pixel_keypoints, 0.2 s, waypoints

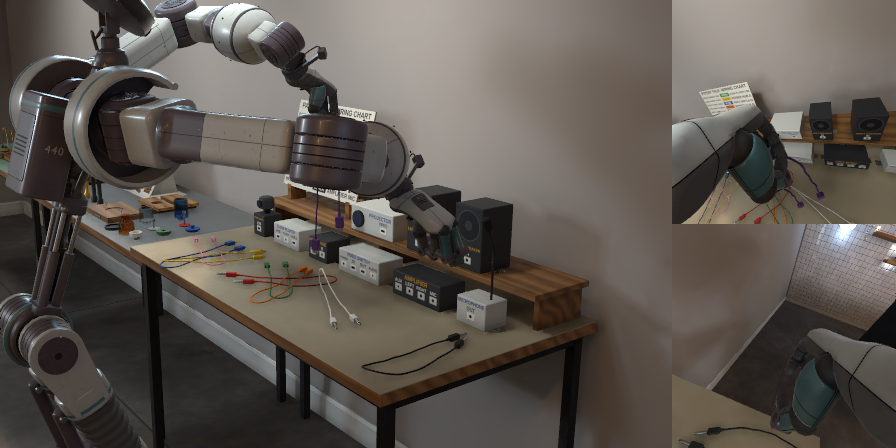R 224 83 1752, 21 89 39, 58 21 -78, 20, tips 24 30 133, 25 87 135, 9 54 93. L -19 -235 2092, 18 97 17, -40 23 -89, 0, tips 24 -50 132, 28 -63 134, 8 -56 78. Base. Camera 1571, 0 -97 -26

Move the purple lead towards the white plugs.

R596481500597553501613562499t500500500i499501499m500500500 L482288500t504475484i505523483m500500500 B500500500
